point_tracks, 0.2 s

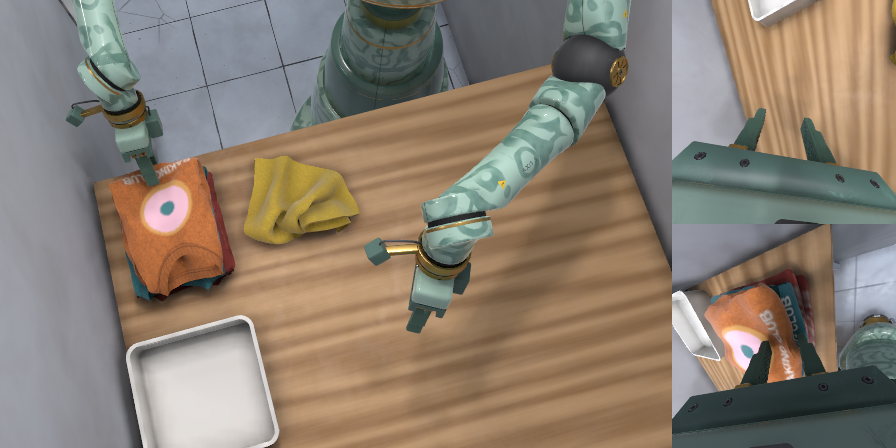R -324 -95 1265, 12 66 74, -23 -70 67, 37. L 117 119 1029, -13 59 79, 20 -77 61, 50. Base. Camera 1302, -1 -25 -97
0: (127.4, 116.0, 1.177)
1: (150.9, 179.8, 1.246)
2: (148.9, 158.5, 1.284)
10: (437.7, 259.5, 0.934)
11: (420.1, 285.9, 1.051)
12: (413.7, 327.2, 1.008)
base: (0.000, 0.000, 0.000)

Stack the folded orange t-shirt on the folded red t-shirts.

0: (122.6, 108.5, 1.156)
1: (146.8, 173.8, 1.225)
2: (145.0, 152.4, 1.264)
10: (437.9, 259.6, 0.934)
11: (420.3, 286.0, 1.051)
12: (413.9, 327.3, 1.008)
